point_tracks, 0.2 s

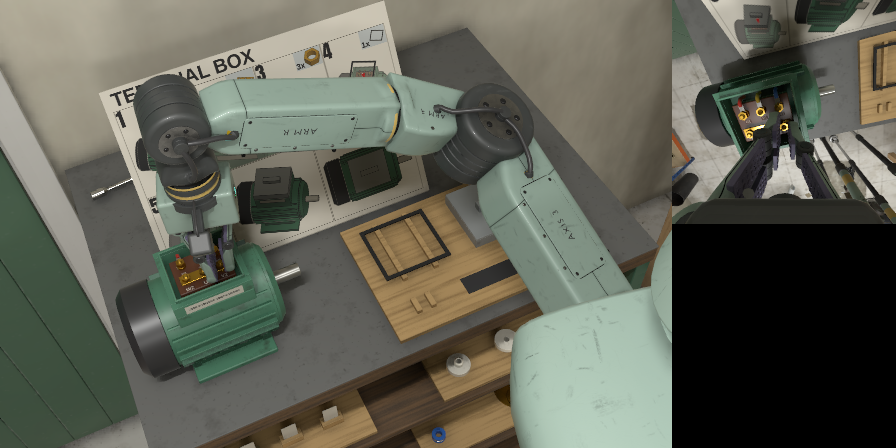R -147 44 1025, 8 61 79, 98 -18 4, 9. Base. Camera 1855, -8 -62 -78
0: (197.0, 197.1, 0.931)
1: (205.7, 260.3, 1.025)
2: (228.9, 256.2, 1.026)
base: (0.000, 0.000, 0.000)

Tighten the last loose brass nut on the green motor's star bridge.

0: (197.3, 197.0, 0.931)
1: (209.7, 259.5, 1.025)
2: (225.6, 256.8, 1.026)
